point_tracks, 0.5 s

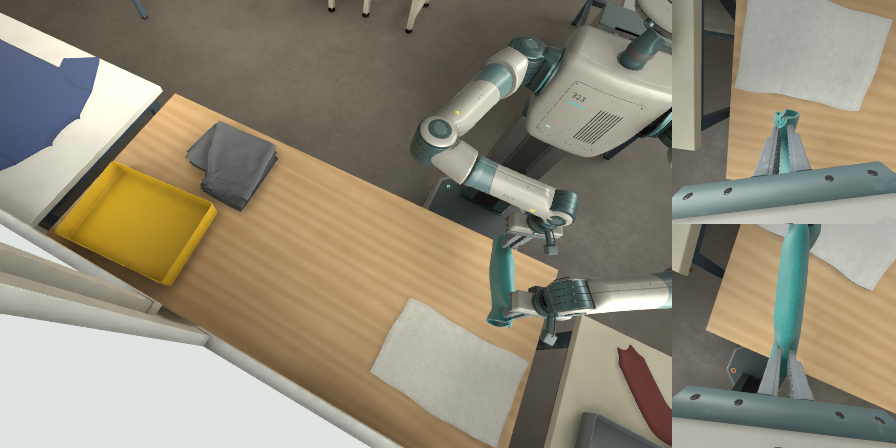R 532 61 1060, -1 38 92, -98 -18 6, 12. L 496 255 977, -2 38 92, -98 -18 5, 13. Base. Camera 1986, 1 -38 -92
0: (528.2, 228.3, 0.949)
1: (512.9, 243.6, 1.059)
2: (502.4, 241.7, 1.061)
10: (533.1, 306.0, 0.866)
11: (504.0, 311.6, 0.978)
12: (515.8, 313.8, 0.976)
base: (0.000, 0.000, 0.000)

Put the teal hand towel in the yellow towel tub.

0: (507.8, 232.3, 0.919)
1: (492.8, 245.6, 1.031)
2: (484.6, 247.5, 1.029)
10: (545.8, 311.2, 0.839)
11: (515.8, 318.7, 0.948)
12: (525.0, 316.4, 0.951)
